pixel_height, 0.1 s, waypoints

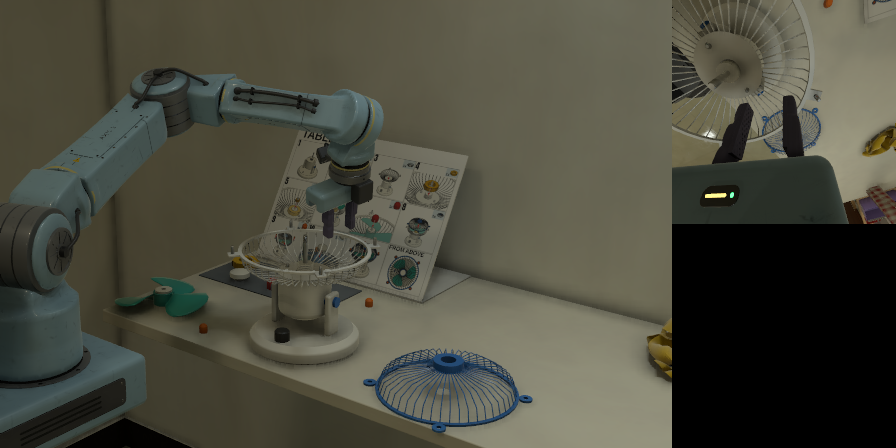R 30 517 1641, -1 97 26, 76 -16 63, 37. Camera 735, 1 30 95, 100 -2 0

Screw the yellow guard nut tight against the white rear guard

R330207223491410480533
